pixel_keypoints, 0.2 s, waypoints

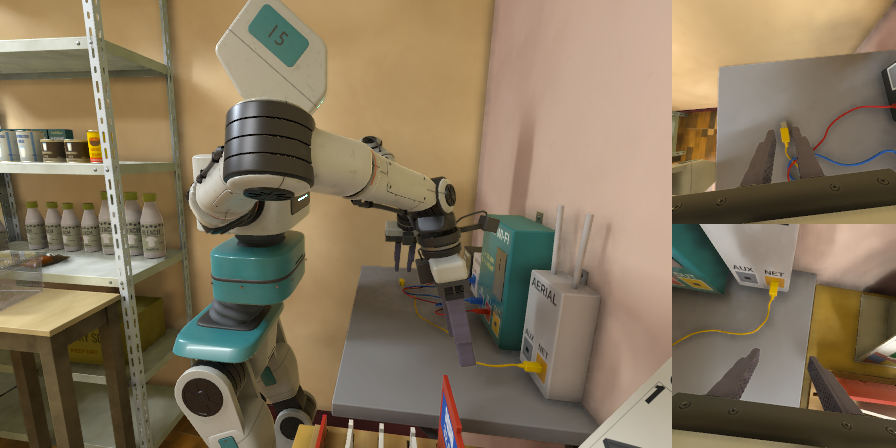R 215 205 575, 24 96 16, -14 20 -97, 80. L 219 141 1086, 3 83 56, 100 2 -8, 28. Base. Camera 416, 1 -98 -20

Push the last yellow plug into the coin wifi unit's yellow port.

R609579500 L569527504573571504558570504 B500500500
